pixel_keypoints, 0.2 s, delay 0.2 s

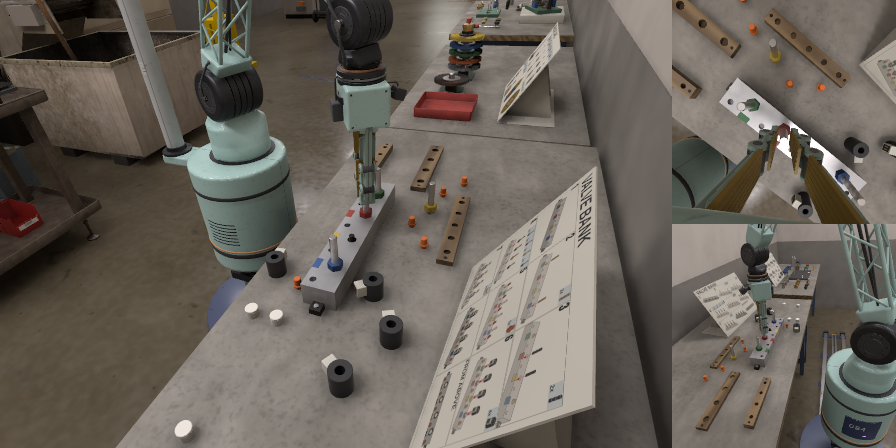R 64 -73 882, 7 81 59, 15 57 -81, 23. Base. Camera 582, -7 -81 -59

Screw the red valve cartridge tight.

R526372500521444495535453506
